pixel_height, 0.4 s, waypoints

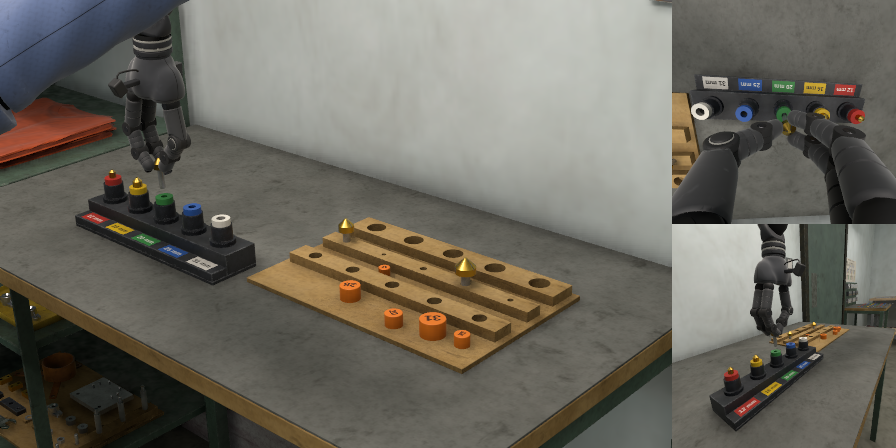R -309 603 1700, -5 100 5, -71 -7 70, 5, tips 0 -12 175, 15 14 177, -15 16 177. Camera 751, -2 39 92, 100 4 0

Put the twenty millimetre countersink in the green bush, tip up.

R160162141500500500495t500518491i500487495m500483493
